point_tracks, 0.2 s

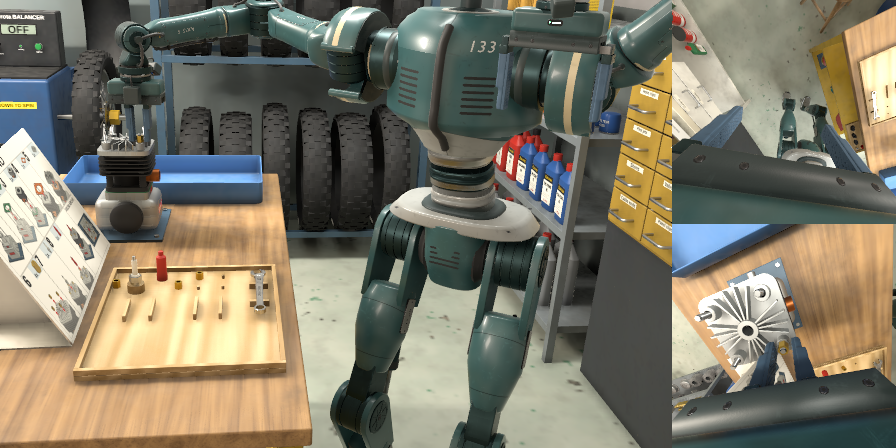R -429 -194 1538, -3 93 36, 100 3 0, 22. L 278 -155 920, -3 93 36, -86 -21 46, 110. Base. Camera 617, 3 -93 -36
0: (135.0, 79.5, 1.495)
1: (129.5, 134.3, 1.538)
2: (148.6, 134.9, 1.538)
10: (560.7, 9.3, 0.877)
11: (498.8, 98.3, 0.950)
12: (598.2, 111.5, 0.890)
base: (0.000, 0.000, 0.000)

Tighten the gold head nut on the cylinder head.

0: (134.9, 78.9, 1.494)
1: (129.3, 134.9, 1.528)
2: (148.6, 133.2, 1.547)
10: (560.5, 9.1, 0.877)
11: (498.6, 98.2, 0.950)
12: (598.1, 111.4, 0.890)
